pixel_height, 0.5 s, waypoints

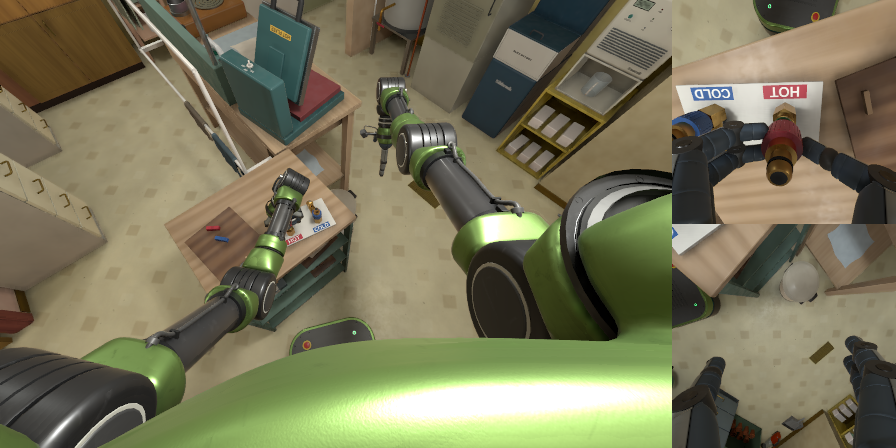R 164 753 649, -1 100 10, -3 -10 99, 126, tips 0 -75 146, 12 74 147, -12 74 147. L -183 866 421, 4 100 2, -94 4 -34, 27, tips 0 22 128, 12 -23 131, -12 -21 130. Base. Camera 956, 0 90 44, 100 0 0

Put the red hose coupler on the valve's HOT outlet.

R379154202500499500500 L286223078500501500485t500491496i500509496m500507497 B500500500
